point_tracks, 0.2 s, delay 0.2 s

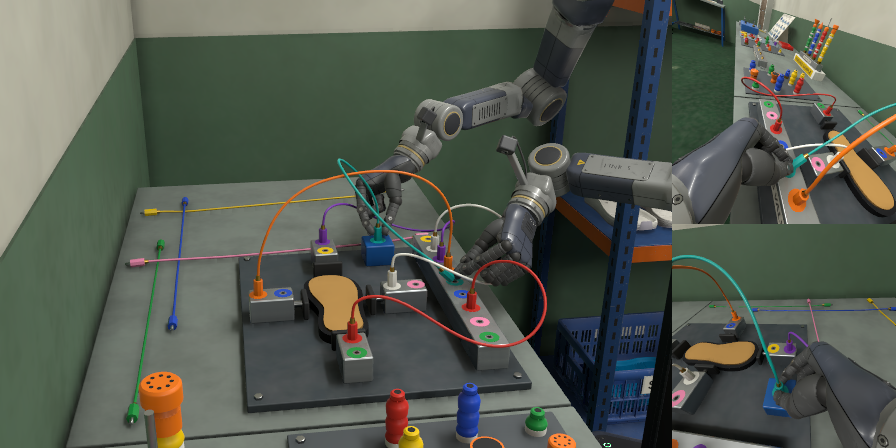R 73 7 1364, 1 95 -30, -100 2 5, 1, tips 14 36 124, 16 59 125, 6 45 63, -10 43 56, -22 42 51. L 193 72 1211, -80 59 15, -14 -42 89, 0, tips 14 -42 125, 18 -52 126, 6 -43 73, -10 -40 66, -21 -39 59. Base. Camera 593, 0 -93 -38
0: (375.6, 162.0, 1.400)
1: (383.1, 226.7, 1.364)
2: (371.2, 227.0, 1.365)
3: (0.014, 0.036, 0.124)
4: (0.016, 0.059, 0.125)
5: (0.006, 0.045, 0.063)
6: (-0.010, 0.043, 0.056)
7: (-0.022, 0.042, 0.051)
10: (526.5, 224.2, 1.192)
11: (459.2, 267.1, 1.219)
12: (463.0, 273.4, 1.202)
13: (0.014, -0.042, 0.125)
14: (0.018, -0.052, 0.126)
15: (0.006, -0.043, 0.073)
16: (-0.010, -0.040, 0.066)
17: (-0.021, -0.039, 0.059)
base: (0.000, 0.000, 0.000)

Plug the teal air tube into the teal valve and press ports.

0: (375.5, 162.2, 1.401)
1: (382.9, 226.9, 1.364)
2: (371.3, 227.2, 1.365)
3: (0.016, 0.058, 0.116)
4: (0.019, 0.038, 0.117)
5: (0.006, 0.045, 0.062)
6: (-0.010, 0.043, 0.055)
10: (526.4, 224.2, 1.192)
11: (459.1, 267.1, 1.220)
12: (462.9, 273.5, 1.201)
13: (0.017, -0.067, 0.114)
14: (0.021, -0.027, 0.113)
15: (0.006, -0.043, 0.069)
16: (-0.010, -0.040, 0.061)
17: (-0.020, -0.040, 0.055)
